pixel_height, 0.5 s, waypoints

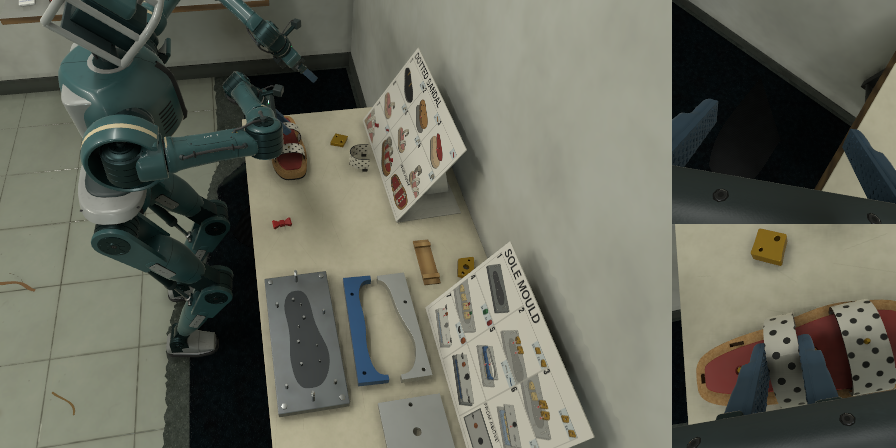R -123 1165 1233, 59 80 9, 16 -1 -99, 25. L -78 1143 1483, 48 81 32, 54 1 -84, 110. Base. Camera 1251, 2 80 60, 100 -2 0

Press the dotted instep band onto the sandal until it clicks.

R285126086501500499490 L302067108 B499499501
